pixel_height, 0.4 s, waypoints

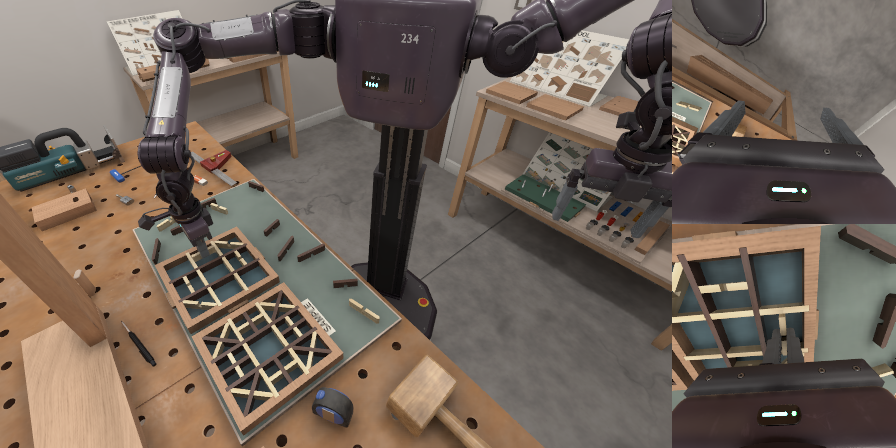R -356 651 607, 1 100 0, -62 1 79, 7. L 442 411 442, 0 100 0, 92 0 -38, 110. Base. Camera 702, -1 68 73, 100 2 0

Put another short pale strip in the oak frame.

R203250050500500500493 L596220291500500500500 B500500500
